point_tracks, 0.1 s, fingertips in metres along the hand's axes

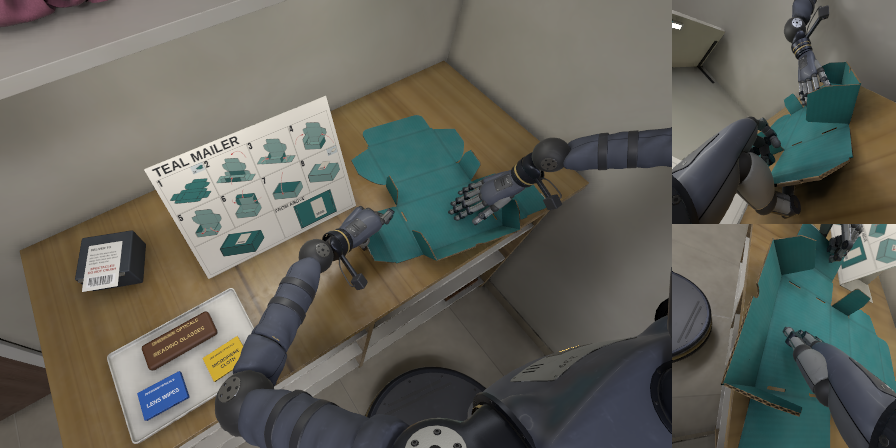R 415 -31 1000, 28 45 85, -96 16 23, 30, tips 55 104 75, 27 143 97, 5 154 101, -18 145 98, -40 122 85. L 110 18 956, 40 11 91, -61 77 18, 29, tips 15 -16 107, 16 -78 108, 6 -43 74, -10 -40 66, -21 -39 59. Base. Camera 870, -1 -50 -86
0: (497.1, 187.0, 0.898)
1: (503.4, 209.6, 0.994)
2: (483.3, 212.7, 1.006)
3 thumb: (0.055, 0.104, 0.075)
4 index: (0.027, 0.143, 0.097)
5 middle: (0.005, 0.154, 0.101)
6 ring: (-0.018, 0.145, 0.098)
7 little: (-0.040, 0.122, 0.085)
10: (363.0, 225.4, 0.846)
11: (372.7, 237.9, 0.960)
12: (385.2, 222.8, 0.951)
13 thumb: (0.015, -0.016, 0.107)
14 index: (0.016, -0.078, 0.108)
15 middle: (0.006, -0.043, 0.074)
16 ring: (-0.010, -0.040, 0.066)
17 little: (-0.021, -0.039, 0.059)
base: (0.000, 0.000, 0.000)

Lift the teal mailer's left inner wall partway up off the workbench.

0: (493.4, 192.2, 0.915)
1: (502.5, 214.0, 1.006)
2: (488.4, 217.1, 1.017)
5 middle: (0.009, 0.126, 0.123)
10: (370.6, 217.0, 0.833)
11: (378.5, 232.0, 0.946)
12: (391.3, 216.8, 0.939)
13 thumb: (0.016, -0.016, 0.107)
17 little: (-0.022, -0.039, 0.059)
base: (0.000, 0.000, -0.001)
